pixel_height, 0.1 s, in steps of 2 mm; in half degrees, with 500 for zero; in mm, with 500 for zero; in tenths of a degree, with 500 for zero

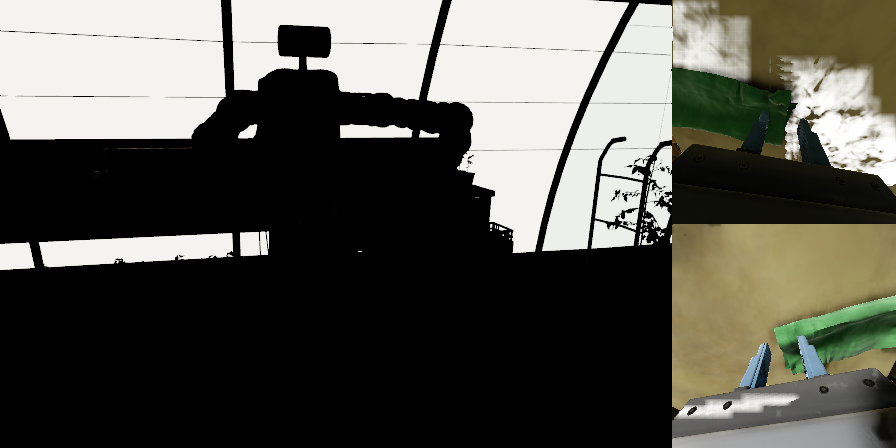R 66 417 1138, 18 98 11, -20 -7 98, 39. L 169 420 1159, -22 97 3, 20 7 -98, 40. Base. Camera 1282, 0 23 97, 100 -1 0

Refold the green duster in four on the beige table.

R362286424500498499500 L397285423500497500503 B500500500
